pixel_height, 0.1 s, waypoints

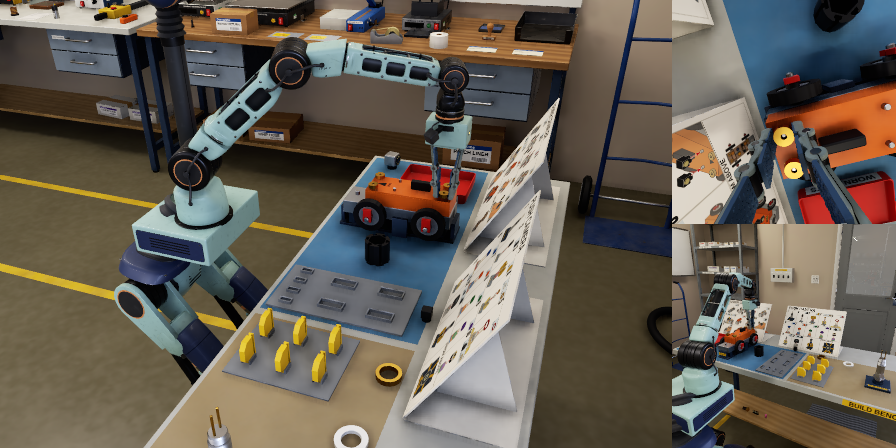R 241 707 1331, 0 100 0, -93 0 37, 23. Base. Camera 848, -1 51 86, 100 3 0

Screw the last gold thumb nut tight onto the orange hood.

R444189138500556501477 B500500500
